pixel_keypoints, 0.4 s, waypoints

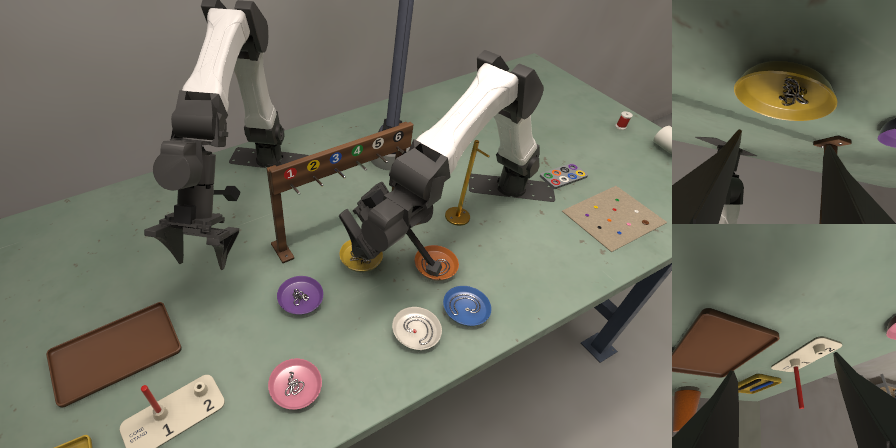R -240 65 870, -11 98 19, 99 13 -10, 75. L 64 40 963, -51 17 84, -66 55 -51, 64. Camera 789, 0 -69 -73

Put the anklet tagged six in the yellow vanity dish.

R370454500341547500391558500 L578507472522543473553501479
